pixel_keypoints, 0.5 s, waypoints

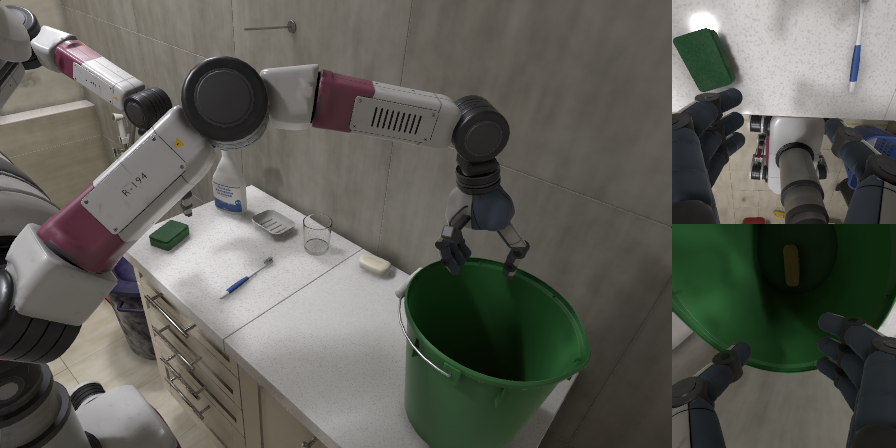R 236 62 716, 23 81 54, -78 -18 60, 61, tips 0 -40 145, 23 39 147, 0 39 147, -23 38 147. L -380 -50 1060, 4 82 57, 74 36 -57, 75, tips 0 47 145, 23 -45 147, 0 -45 147, -23 -45 147. Camera 763, 6 -83 -56

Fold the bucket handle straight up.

R569451597608551555562545561t500499500i500500500m500500500r500500500 L327399501352478498329457502t500500501i500500500m500500500r500500500
